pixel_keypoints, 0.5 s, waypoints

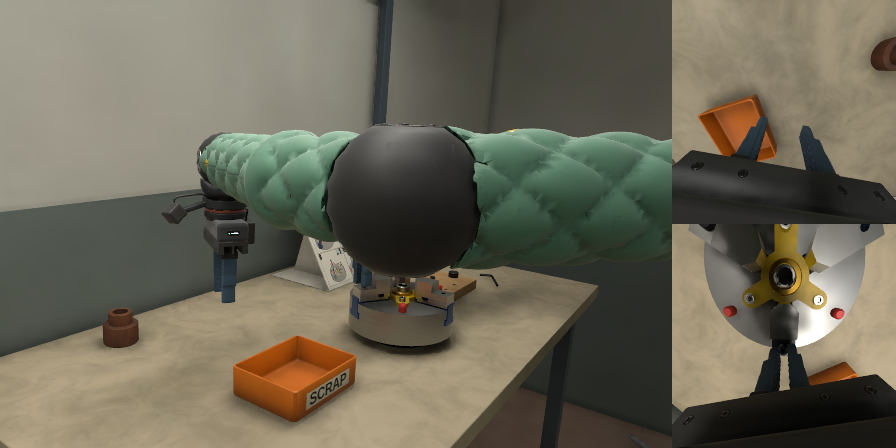R 52 105 1077, -4 98 21, 62 19 -76, 12. L -181 106 903, -5 98 21, -41 -21 89, 46. Base. Camera 451, 5 -98 -21

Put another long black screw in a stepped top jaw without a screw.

R529490505528578501524582507 L388488500384588500393606500 B500500500
